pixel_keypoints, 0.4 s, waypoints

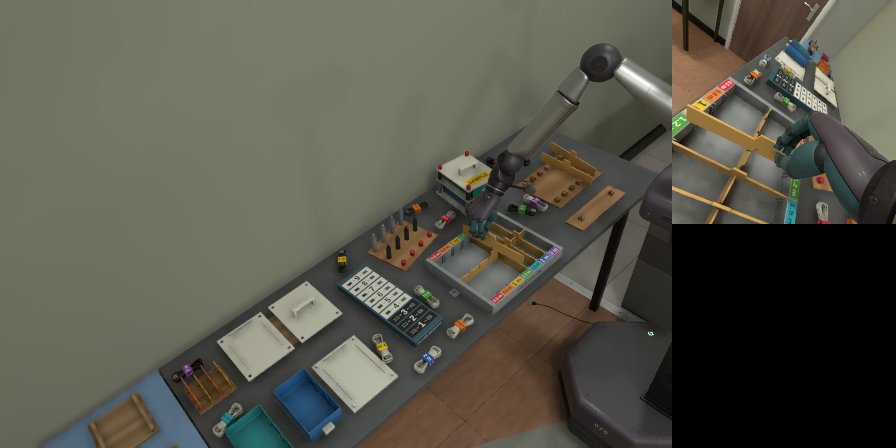R 451 33 1672, 8 78 62, -79 43 -44, 0, tips 15 39 124, 24 52 125, 6 54 125, -10 42 56, -22 42 51. Base. Camera 1298, -12 -74 -66

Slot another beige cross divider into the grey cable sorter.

R646476504644520504640524504t503511497i498494498m500496498r500500500l501500500 B500500500
